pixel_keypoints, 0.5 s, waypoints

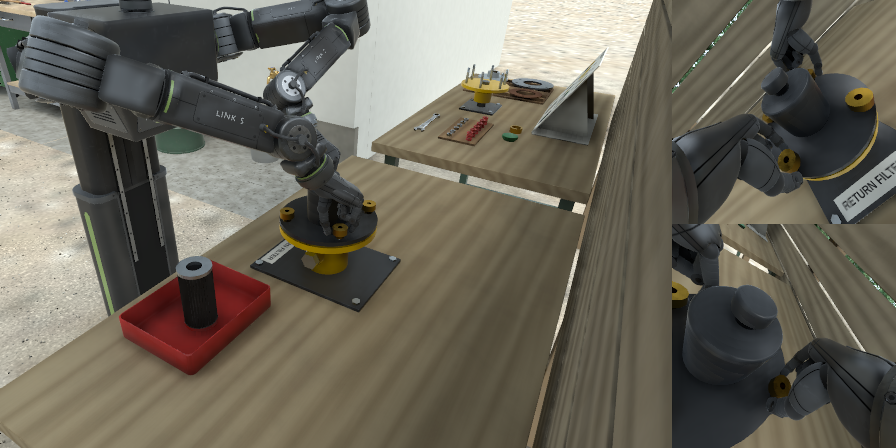R 7 6 839, -6 86 50, 96 -9 26, 19, tips 12 17 105, 12 61 105, 6 37 54, -8 35 48, -18 35 44. L -35 -75 971, -4 86 51, -84 -30 45, 19, tips 14 -18 104, 14 -61 105, 5 -38 53, -9 -36 48, -18 -35 43. Base. Camera 572, 4 -86 -51

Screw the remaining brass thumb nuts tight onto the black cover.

R506413495502511488506499506t501506500i501494500m500499509r500499507l500498506 L484362498475448483489443515t498496500i499505500m500502510r500502508l500502507 B500500500
